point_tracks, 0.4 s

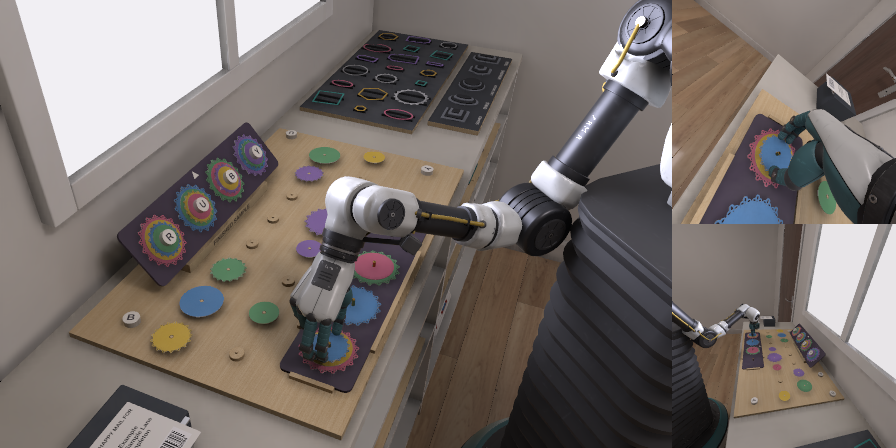R -13 182 938, -3 80 60, -46 52 -72, 44, tips 15 18 124, 24 76 125, 6 78 126, -10 43 56, -22 42 51. Base. Camera 756, 2 -79 -61
0: (328.9, 282.8, 0.866)
1: (336.3, 326.4, 0.961)
2: (317.0, 353.5, 0.915)
3: (0.015, 0.018, 0.124)
4: (0.024, 0.076, 0.125)
5: (0.006, 0.078, 0.126)
6: (-0.010, 0.043, 0.056)
7: (-0.022, 0.042, 0.051)
base: (0.000, 0.000, 0.000)

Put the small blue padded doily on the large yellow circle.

0: (329.1, 283.4, 0.867)
1: (336.0, 327.5, 0.961)
2: (317.6, 353.4, 0.917)
4: (0.024, 0.078, 0.125)
5: (0.006, 0.078, 0.125)
6: (-0.010, 0.041, 0.059)
7: (-0.022, 0.042, 0.053)
